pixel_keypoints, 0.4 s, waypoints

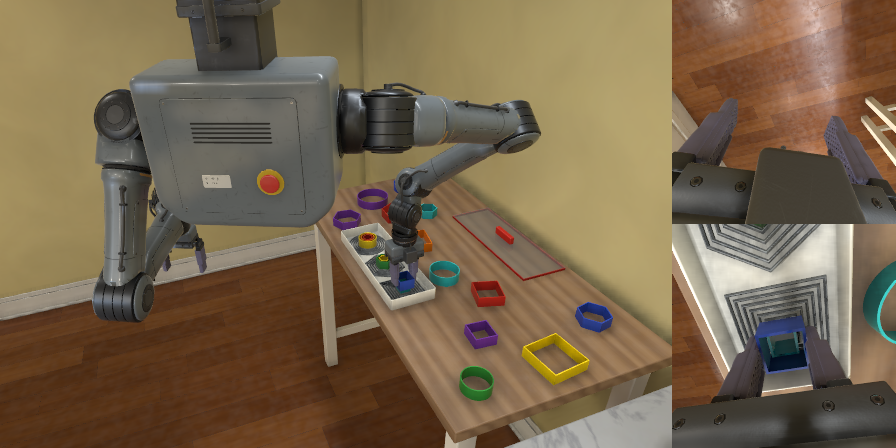R 188 149 1397, 5 86 51, 94 -21 26, 43. L -417 115 1386, 5 86 51, 99 3 -14, 94. Base. Camera 1753, -5 -86 -51

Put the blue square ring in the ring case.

R567532507553592506578582508 L340505500 B500500500
